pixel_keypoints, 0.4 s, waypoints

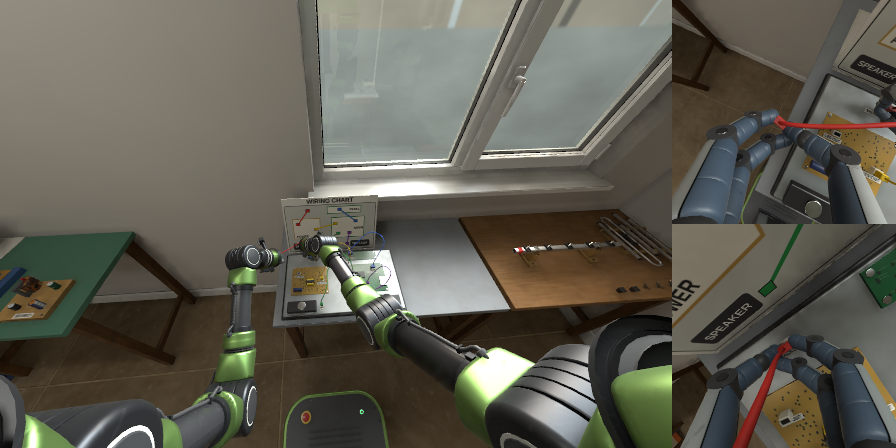R -111 145 1020, -3 45 89, 89 42 -19, 0, tips 0 -10 145, 12 13 146, -12 -5 141. L -258 165 876, -24 37 90, 91 -25 34, 0, tips 0 7 142, 12 -14 148, -12 4 141. Base. Camera 1668, 0 -67 -74

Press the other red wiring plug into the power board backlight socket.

R473532499472543500478548497t500491500i500509501m500513502 L433551501t500476485i500529486m500511493 B500500500
